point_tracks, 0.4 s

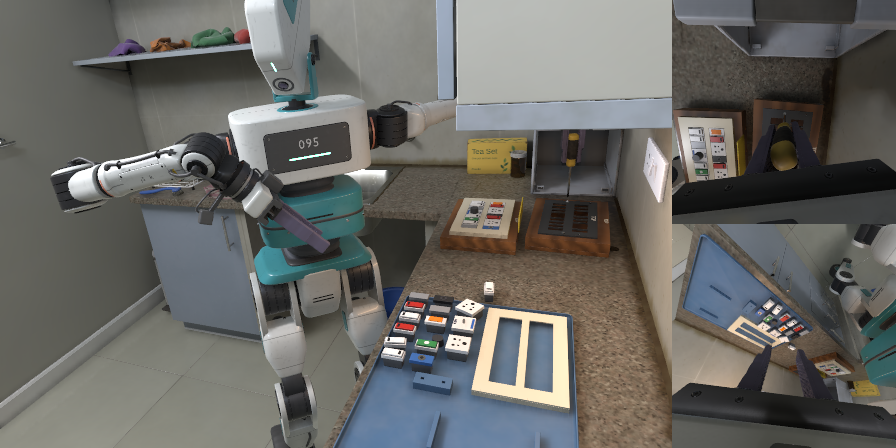R -35 28 913, 72 55 43, -27 -36 89, 46. L 723 -203 1483, 10 91 40, 97 0 -24, 29. Base. Camera 666, -11 -91 -39
0: (267.3, 202.0, 0.861)
1: (320.7, 244.6, 0.884)
2: (312.6, 231.3, 0.943)
10: (573.8, 118.1, 1.434)
11: (578.6, 156.7, 1.477)
12: (561.4, 157.3, 1.489)
base: (0.000, 0.000, 0.000)

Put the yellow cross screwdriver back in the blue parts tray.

0: (267.2, 201.8, 0.861)
1: (320.6, 244.5, 0.884)
2: (312.6, 231.2, 0.943)
10: (573.6, 115.5, 1.384)
11: (571.6, 156.1, 1.429)
12: (564.3, 156.1, 1.433)
